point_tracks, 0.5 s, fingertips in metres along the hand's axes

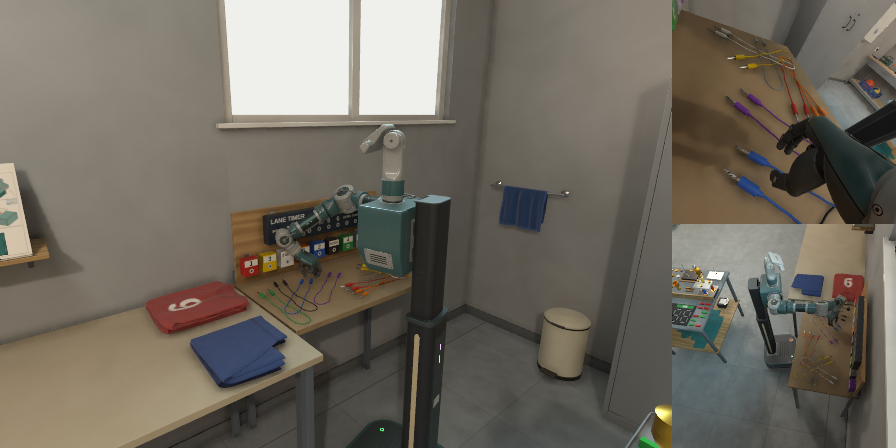R -118 230 1822, 2 91 42, 100 0 -3, 31, tips 15 24 124, 24 70 126, 6 70 125, -10 40 66, -21 39 60. Base. Camera 1556, 0 -96 -26
0: (307.9, 250.4, 1.772)
1: (303.4, 273.6, 1.823)
2: (314.7, 273.7, 1.821)
3 thumb: (0.015, 0.024, 0.124)
4 index: (0.024, 0.070, 0.126)
5 middle: (0.006, 0.070, 0.125)
6 ring: (-0.010, 0.040, 0.066)
7 little: (-0.021, 0.039, 0.060)
base: (0.000, 0.000, 0.000)

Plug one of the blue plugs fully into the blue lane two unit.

0: (308.8, 251.7, 1.788)
1: (304.7, 274.6, 1.839)
2: (315.1, 274.7, 1.837)
3 thumb: (0.015, 0.025, 0.124)
4 index: (0.024, 0.068, 0.126)
5 middle: (0.007, 0.068, 0.125)
